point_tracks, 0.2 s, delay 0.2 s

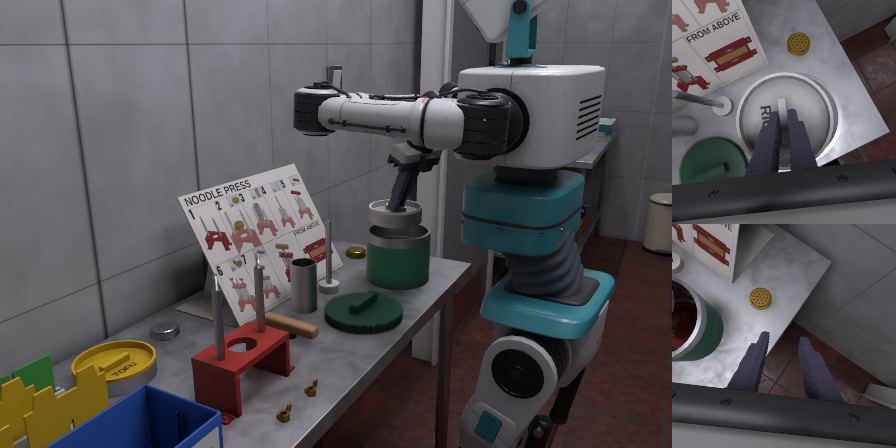R 192 -126 1643, -46 84 28, 5 -29 95, 40. L 145 -46 1416, -26 79 55, 75 -20 63, 12. Base. Camera 564, -1 -96 -29
0: (425.6, 140.0, 1.609)
1: (404.5, 180.3, 1.614)
2: (403.2, 175.5, 1.671)
10: (412.0, 161.7, 1.349)
11: (399.8, 202.9, 1.426)
12: (390.8, 205.2, 1.406)
base: (0.000, 0.000, 0.000)

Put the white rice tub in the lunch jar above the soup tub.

0: (425.6, 140.1, 1.609)
1: (404.5, 180.3, 1.614)
2: (403.2, 175.6, 1.671)
10: (414.2, 169.5, 1.366)
11: (401.9, 209.8, 1.441)
12: (395.7, 211.2, 1.430)
